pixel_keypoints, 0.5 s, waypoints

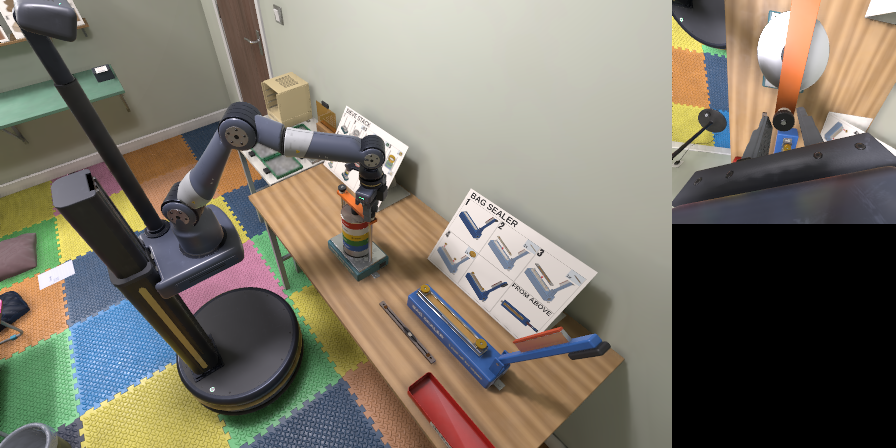R 107 -33 1081, 6 69 72, 50 -65 58, 38. Base. Camera 1051, -6 -69 -72

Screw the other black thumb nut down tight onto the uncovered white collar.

R534437500529487508538478492 B500500500
